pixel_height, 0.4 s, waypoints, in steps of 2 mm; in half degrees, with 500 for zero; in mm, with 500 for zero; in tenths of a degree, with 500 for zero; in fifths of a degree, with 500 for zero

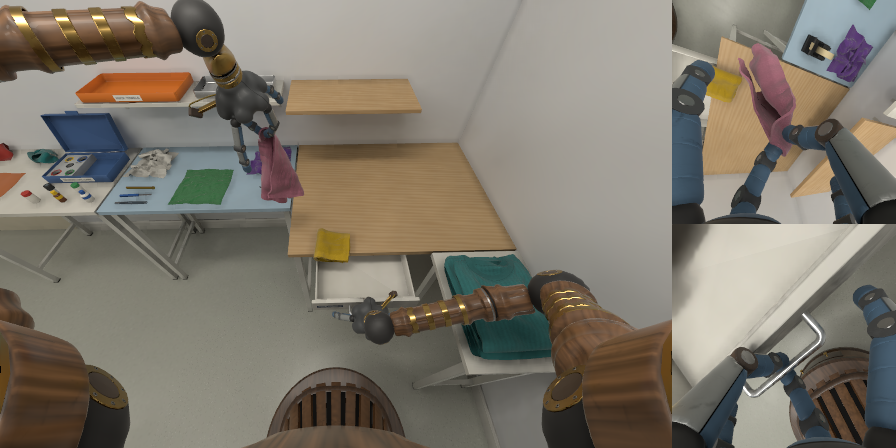R 113 951 304, -1 91 42, 2 42 -91, 0, tips 0 -5 175, 115 0 177, -6 4 176, -115 0 177. L -203 395 631, 12 93 36, -94 -1 35, 0, tips 0 11 176, 116 0 177, 1 -9 175, -115 0 177. Base. Head 0 52. Camera 1658, 0 79 61, 100 0 0

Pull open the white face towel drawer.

R365320354490499500501t500518486i500500500m505468473r499500500 L263131632500500500501t500480485i500500500m499529477r500500500 B500500500 E500500
